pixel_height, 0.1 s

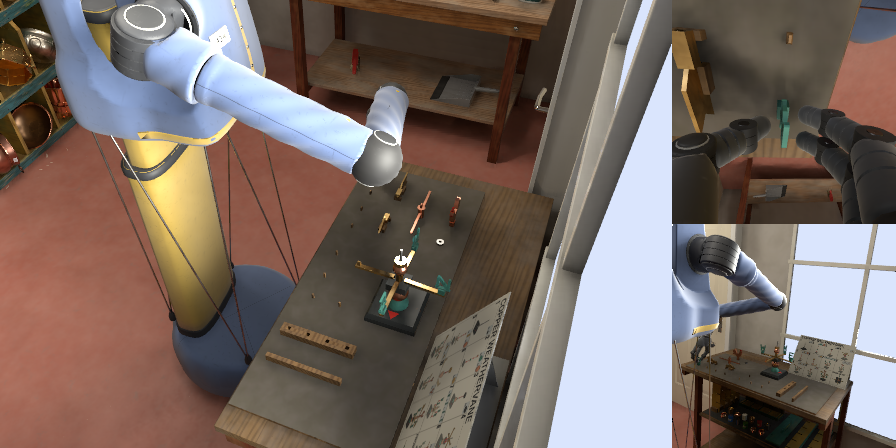R 104 1353 1570, 3 96 27, -93 -7 36, 27, tips 0 -26 177, 15 24 178, -15 24 178. Base. Camera 1413, -2 72 70, 100 3 0

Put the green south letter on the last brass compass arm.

R378166059500500500495t500505500i500495500m500496500 B500500500
